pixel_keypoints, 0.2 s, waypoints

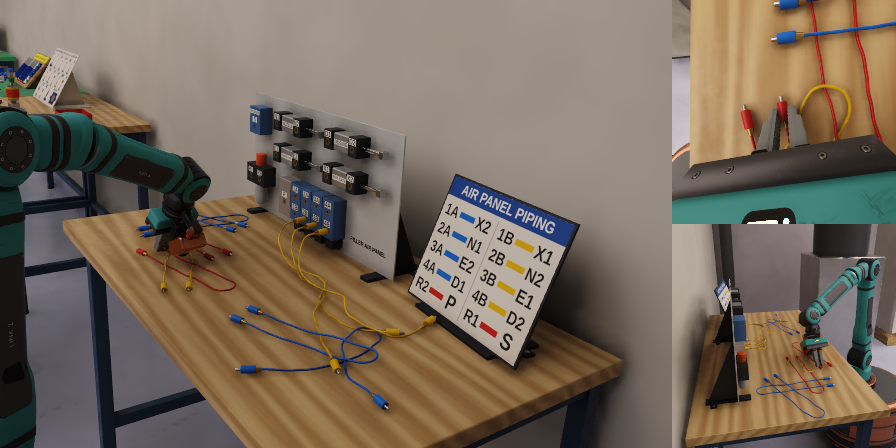R -427 51 1645, -41 67 62, 71 -19 68, 12. Base. Camera 617, 5 -95 -32

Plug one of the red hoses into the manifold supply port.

R339480500323530503330528497
